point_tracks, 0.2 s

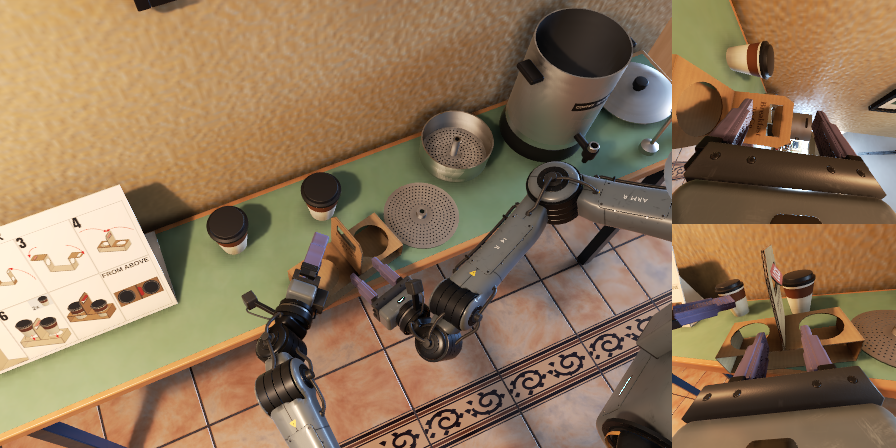R 63 100 1187, -61 -57 55, 78 -56 28, 46. L -37 56 1115, 27 -77 58, 17 -55 -82, 84. Base. Camera 1177, -1 -47 -88
0: (405.5, 309.9, 1.121)
1: (353.4, 281.4, 1.178)
2: (378.0, 262.5, 1.196)
10: (296.4, 305.3, 1.046)
11: (319.6, 237.8, 1.073)
12: (312.0, 265.4, 1.158)
base: (0.000, 0.000, 0.000)

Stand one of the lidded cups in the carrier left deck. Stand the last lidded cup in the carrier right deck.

0: (422.9, 294.4, 1.110)
1: (360.0, 278.5, 1.161)
2: (396.1, 244.4, 1.193)
10: (290.2, 307.4, 1.030)
11: (313.5, 238.8, 1.068)
12: (298.3, 272.3, 1.152)
